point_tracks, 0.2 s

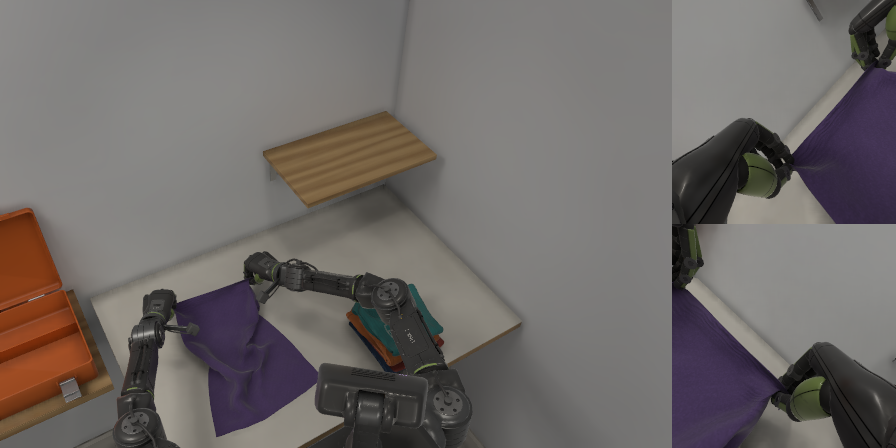R -248 158 1785, -36 45 82, -66 -74 12, 0, tips 16 39 125, 21 51 126, 4 46 125, -13 47 122, -28 49 110. L -448 234 1684, -7 34 94, 5 94 -34, 0, tips 14 -46 121, 22 -57 125, 4 -55 123, -13 -53 122, -28 -55 109. Base. Camera 1429, 5 -72 -70
0: (259.4, 261.2, 1.687)
1: (251.0, 280.4, 1.784)
2: (246.5, 275.2, 1.786)
3: (0.016, 0.039, 0.125)
4: (0.021, 0.051, 0.126)
5: (0.004, 0.046, 0.125)
6: (-0.013, 0.047, 0.122)
7: (-0.028, 0.049, 0.110)
10: (161.6, 299.2, 1.572)
11: (169.8, 312.7, 1.681)
12: (170.1, 305.5, 1.688)
13: (0.014, -0.046, 0.121)
14: (0.022, -0.057, 0.125)
15: (0.004, -0.055, 0.123)
16: (-0.013, -0.053, 0.122)
17: (-0.028, -0.055, 0.109)
base: (0.000, 0.000, 0.000)

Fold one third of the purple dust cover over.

0: (259.4, 263.0, 1.691)
1: (251.0, 281.8, 1.788)
2: (246.5, 276.6, 1.790)
3: (0.018, 0.061, 0.115)
4: (0.020, 0.037, 0.121)
5: (0.005, 0.041, 0.122)
7: (-0.027, 0.050, 0.109)
10: (161.5, 301.2, 1.576)
11: (169.8, 314.2, 1.686)
12: (170.2, 306.9, 1.692)
13: (0.017, -0.056, 0.116)
14: (0.020, -0.048, 0.122)
15: (0.004, -0.054, 0.123)
